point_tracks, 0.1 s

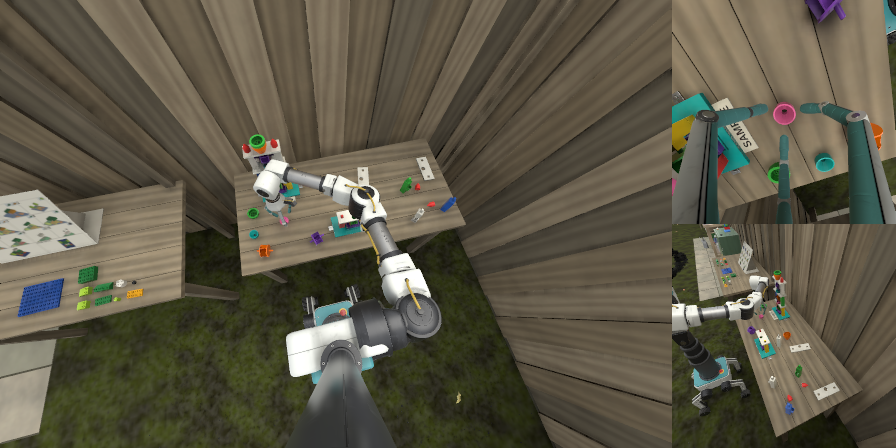R -253 -35 1088, 0 36 93, -65 71 -28, 57, tips 0 -35 200, 30 17 199, -30 17 199. Base. Camera 1082, 0 -36 -93
0: (277.0, 204.9, 0.976)
1: (288.5, 210.3, 1.098)
2: (277.2, 221.4, 1.077)
3: (0.000, -0.035, 0.200)
4: (0.030, 0.017, 0.199)
5: (-0.030, 0.017, 0.199)
base: (0.000, 0.000, 0.000)

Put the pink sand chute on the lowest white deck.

0: (275.8, 206.5, 0.990)
1: (287.0, 211.5, 1.113)
2: (275.9, 222.5, 1.091)
3: (0.000, -0.034, 0.199)
4: (0.030, 0.018, 0.199)
5: (-0.030, 0.018, 0.199)
